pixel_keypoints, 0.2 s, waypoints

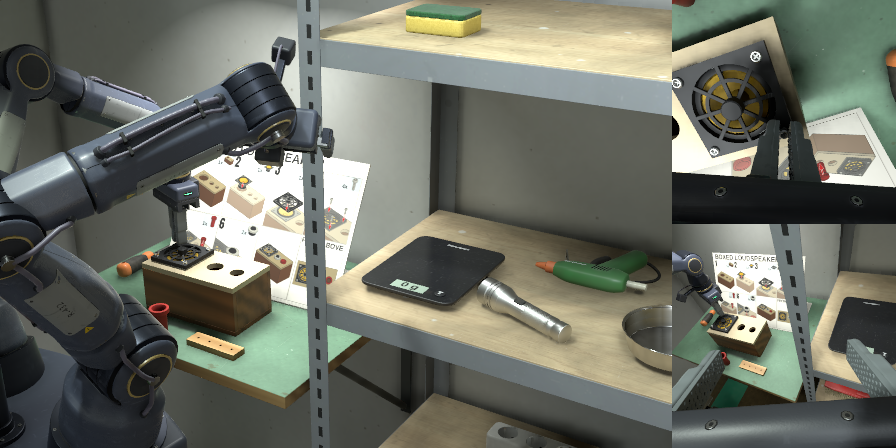R -70 -107 1275, 7 12 99, 99 12 -9, 110. L -310 24 1885, 2 92 39, -58 -30 76, 8. Base. Camera 876, -2 -92 -39

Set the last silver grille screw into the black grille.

R434349500400371500494387500 L339434500342516499346521502 B500500500
